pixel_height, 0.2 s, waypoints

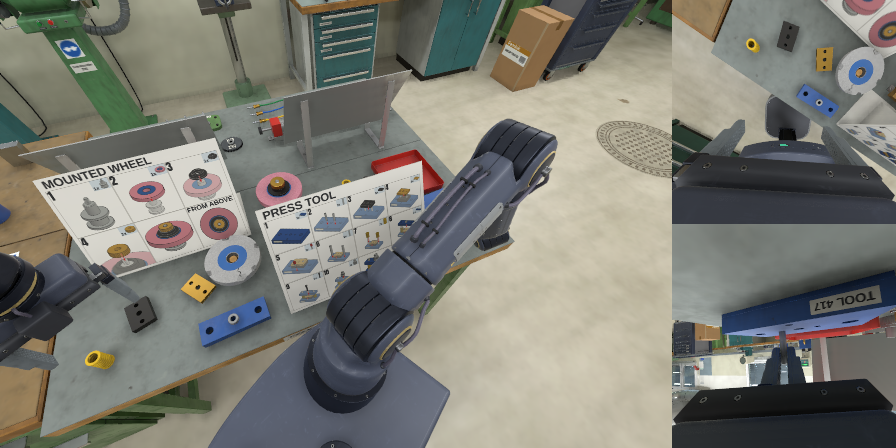R 367 678 585, -8 41 91, -100 -1 -9, 9. L -361 420 114, 0 100 0, 62 0 78, 110. Base. Head -52 55. Camera 739, 0 82 58, 100 0 0

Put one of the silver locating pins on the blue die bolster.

R449197056499500500491 L090324320500500500500 B500500500
